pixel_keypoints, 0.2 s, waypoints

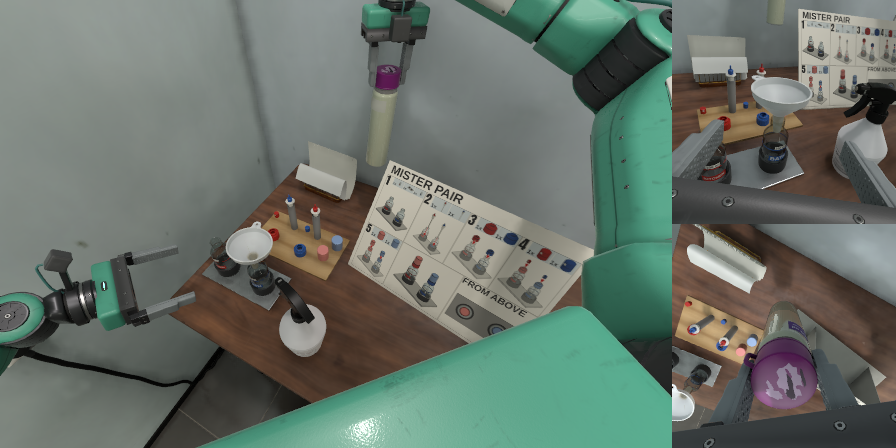R 105 -301 581, 0 65 76, 99 -13 11, 52. L -295 92 529, 80 -23 56, 55 66 -51, 110. Base. Head -18 49. Camera 667, 0 -65 -76

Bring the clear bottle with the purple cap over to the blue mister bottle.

R560172497536282498564278496 L263608499353613500335535500 B498504503
